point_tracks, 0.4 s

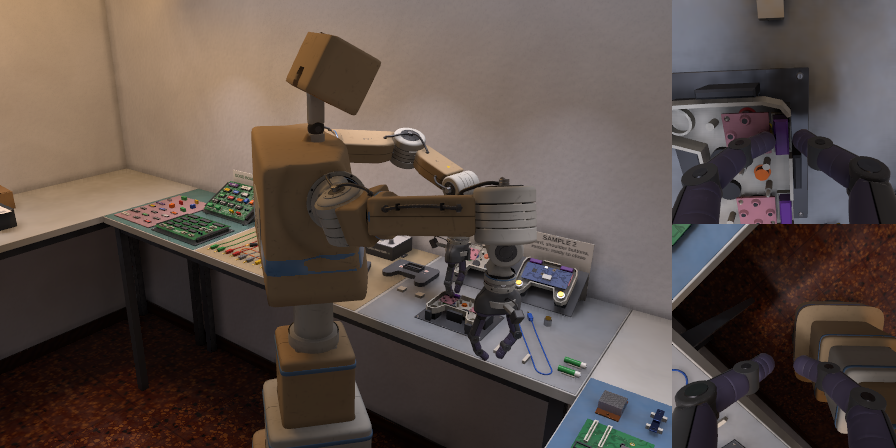R 317 260 1167, 1 94 35, -99 7 -15, 15, tips 0 -16 146, 0 16 147. L 333 186 1622, 1 94 35, 62 -28 73, 13, tips 0 15 147, 0 -15 146. Base. Camera 793, 0 -94 -35
0: (496.9, 298.8, 1.125)
1: (499.8, 350.8, 1.170)
2: (483.4, 352.5, 1.165)
3: (0.000, -0.016, 0.146)
4: (0.000, 0.016, 0.147)
10: (456.5, 249.8, 1.580)
11: (456.4, 287.0, 1.635)
12: (450.8, 291.3, 1.610)
13: (0.000, 0.015, 0.147)
14: (0.000, -0.015, 0.146)
base: (0.000, 0.000, 0.000)

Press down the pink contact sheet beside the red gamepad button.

0: (496.9, 298.7, 1.125)
1: (499.8, 350.8, 1.170)
2: (483.4, 352.5, 1.165)
3: (0.000, -0.016, 0.145)
4: (0.000, 0.016, 0.146)
10: (456.9, 247.3, 1.577)
11: (458.8, 283.1, 1.640)
12: (449.1, 290.5, 1.598)
13: (0.000, 0.025, 0.146)
14: (0.000, -0.032, 0.147)
